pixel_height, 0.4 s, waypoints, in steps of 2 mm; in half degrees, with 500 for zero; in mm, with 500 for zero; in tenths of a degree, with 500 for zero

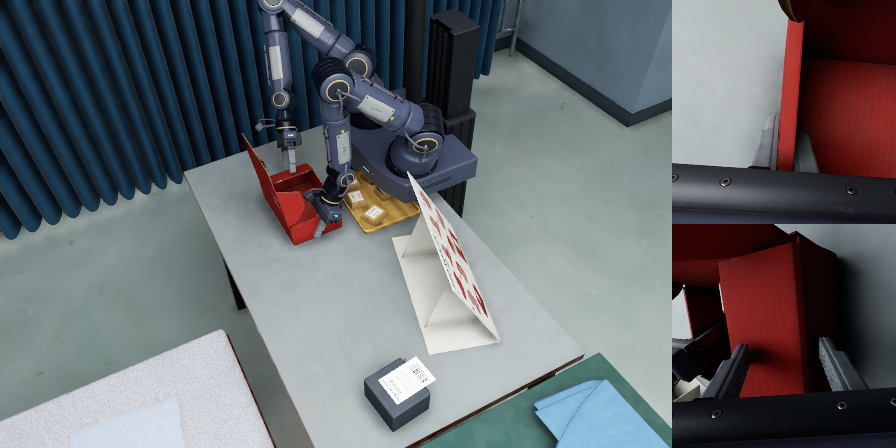R -223 1259 1475, 4 76 -65, -34 62 71, 66. L -136 1332 1258, -39 90 -19, -44 0 90, 9. Base. Camera 2132, -4 72 69, 100 6 0

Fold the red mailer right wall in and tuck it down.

R289177422526509530499 L315233396498501504491 B500500500
